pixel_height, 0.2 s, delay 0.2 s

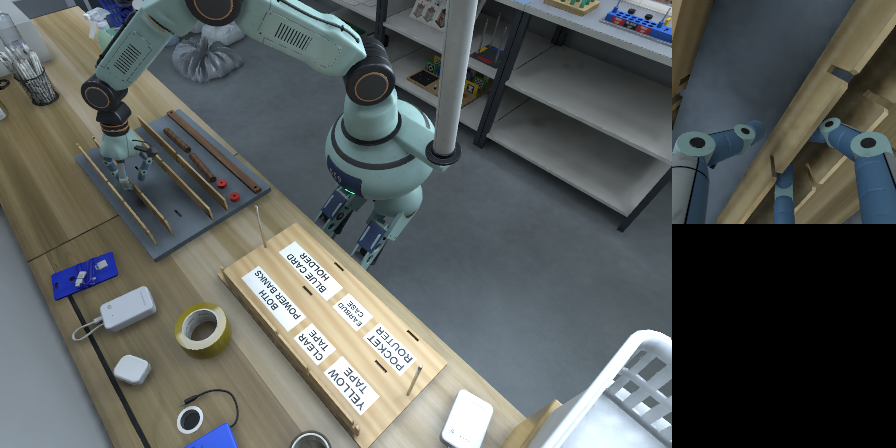R -549 751 762, -13 98 -13, -72 -18 -67, 38, tips 0 -27 147, 23 13 146, -23 13 146. Base. Camera 810, 0 78 63, 100 0 0

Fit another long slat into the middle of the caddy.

R129179059500500500472t500520499i491495500m510494500 B500500500
